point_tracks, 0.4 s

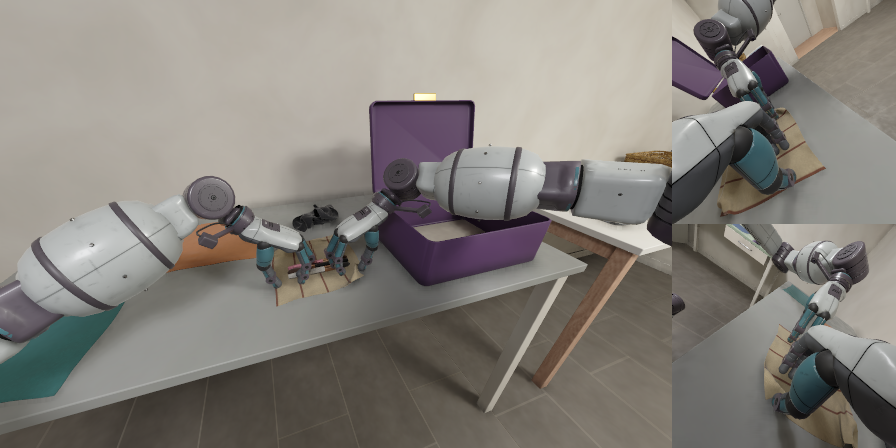R 40 109 629, -9 89 44, -95 5 -30, 36, tips 22 29 153, 30 86 154, 6 86 154. L -113 130 583, 7 87 49, -95 20 -22, 36, tips 21 -30 153, 30 -86 155, 6 -86 154. Base. Head -16 28. Camera 1215, 0 -88 -47
0: (356.5, 223.7, 0.575)
1: (360.5, 263.7, 0.637)
2: (340.2, 266.1, 0.620)
3: (0.022, 0.029, 0.153)
4: (0.030, 0.086, 0.154)
5: (0.006, 0.086, 0.154)
10: (278.7, 235.0, 0.525)
11: (276.2, 280.2, 0.577)
12: (299.4, 274.3, 0.589)
13: (0.021, -0.030, 0.153)
14: (0.030, -0.086, 0.155)
15: (0.006, -0.086, 0.154)
base: (0.000, 0.000, 0.000)
head: (-0.281, 0.485)

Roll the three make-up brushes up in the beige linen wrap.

0: (356.6, 226.3, 0.565)
1: (360.7, 266.7, 0.627)
2: (340.2, 269.2, 0.610)
3: (0.021, 0.029, 0.153)
10: (278.7, 235.0, 0.524)
11: (276.2, 280.3, 0.576)
12: (299.4, 274.4, 0.589)
